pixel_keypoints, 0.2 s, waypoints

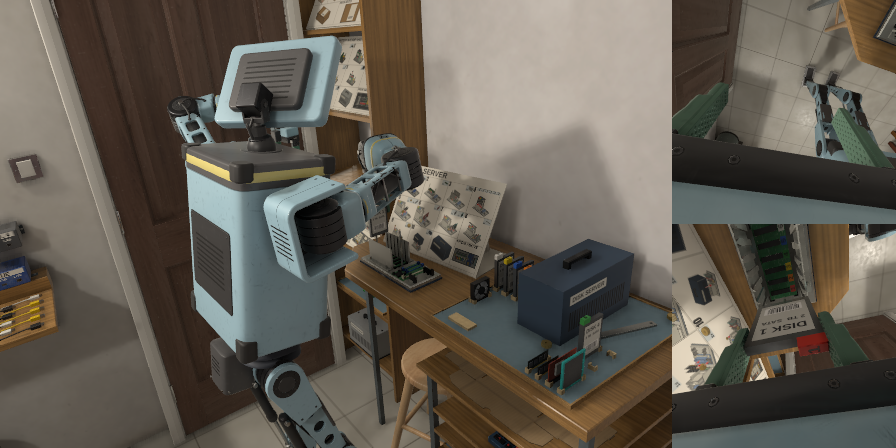R 136 -41 1634, 11 92 38, -85 29 -44, 70. L -163 -220 1720, 12 92 39, 57 26 -78, 110. Base. Camera 791, -12 -92 -39

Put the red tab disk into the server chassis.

R538431503550479502531488504 L447353500 B500500500
